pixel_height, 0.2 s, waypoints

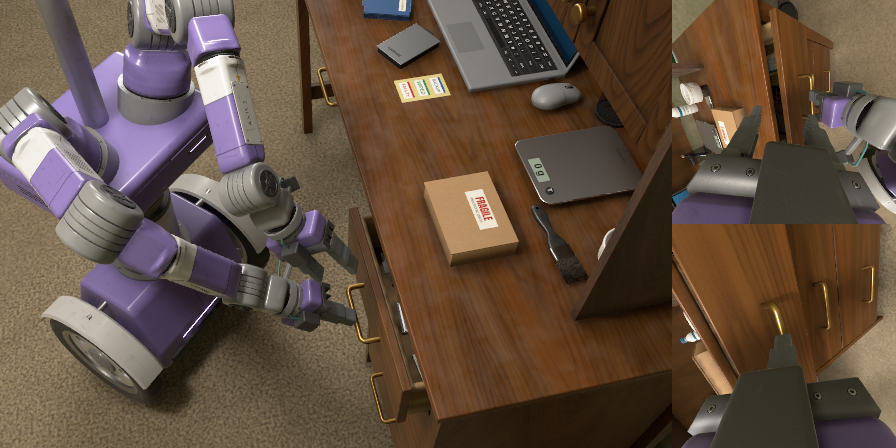R 25 1229 678, 81 59 7, -59 81 -5, 0. L -2 1047 670, 56 82 -9, -81 57 13, 59. Camera 1300, 0 81 59, 100 0 0

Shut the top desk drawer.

R368310069500500500500 L334267253500500500501
